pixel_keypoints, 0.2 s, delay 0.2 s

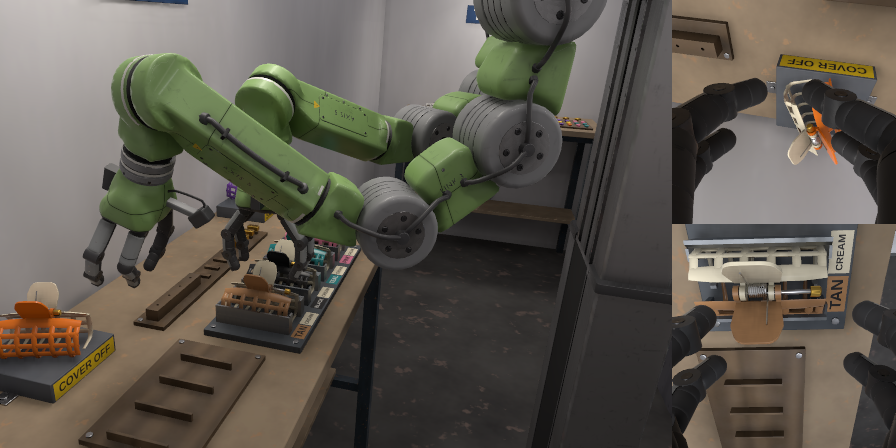R -106 60 853, -5 94 35, 97 13 -22, 82, tips 18 -49 147, 18 50 147, -18 48 147, -18 -48 147. L -272 53 721, -33 77 55, -26 49 -83, 20, tips 19 18 147, 18 -18 147, -18 -40 147, -18 41 147. Base. Camera 1333, 4 -94 -35

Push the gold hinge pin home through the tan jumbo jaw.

R428473515400573513457587515t500500500i500500500m500500500r500500500 L307450500287570502302548497t500500500i500500500m500500500r500500500 B500500500
